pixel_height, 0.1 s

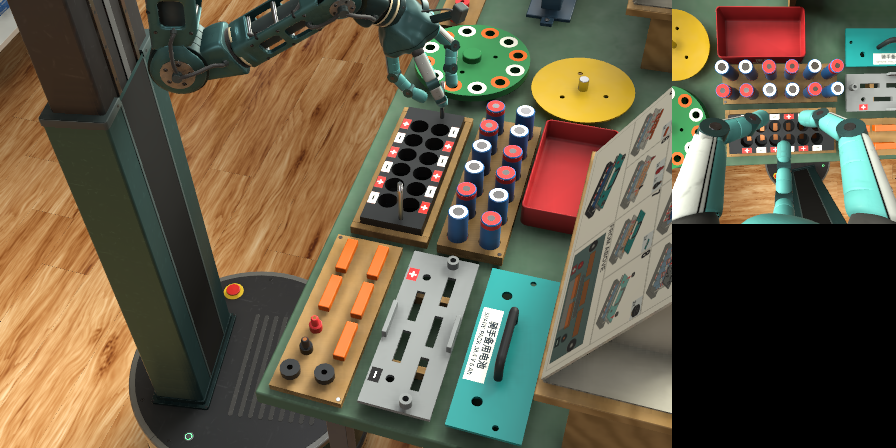R 89 914 1105, 38 91 -18, -74 18 -65, 41, tips 0 -29 153, 25 14 152, -25 14 152. Base. Camera 1114, -6 74 67, 100 8 0

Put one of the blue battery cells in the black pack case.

R436090200500500500501t500500500i500500500m500500500 B503500469
